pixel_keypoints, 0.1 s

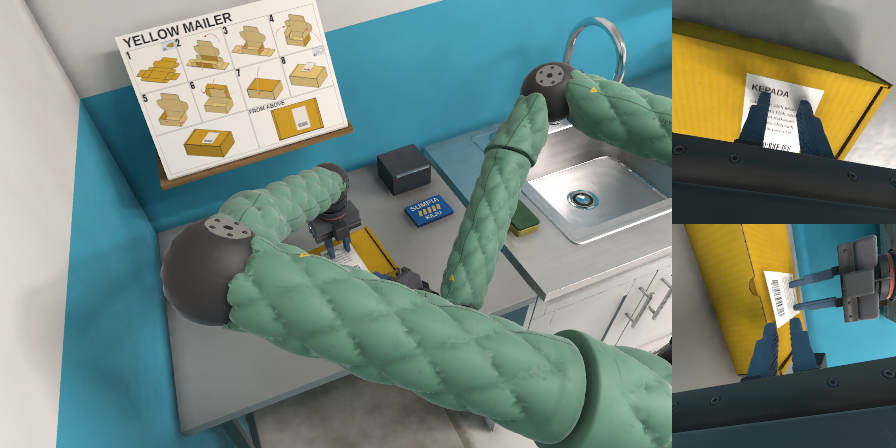R 90 123 1050, -59 -26 77, -25 -85 -47, 14. L 7 61 1153, 12 69 71, 90 -38 22, 29. Base. Camera 956, -12 -69 -71

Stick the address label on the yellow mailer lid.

R601608481561588485558565482 L494480491508528491493540492 B500500500
